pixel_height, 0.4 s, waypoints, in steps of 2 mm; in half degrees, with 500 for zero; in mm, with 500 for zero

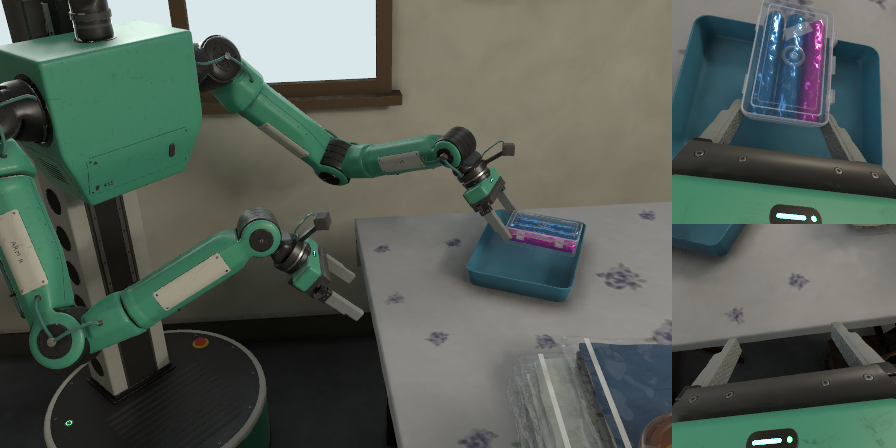R 6 662 968, 74 67 7, 10 -1 -100, 110. L 358 672 1230, 57 77 -28, -44 -1 -90, 92. Camera 1470, -1 47 88, 100 3 0

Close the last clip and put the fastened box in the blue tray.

R350292404500500499500 L503226395500501500491
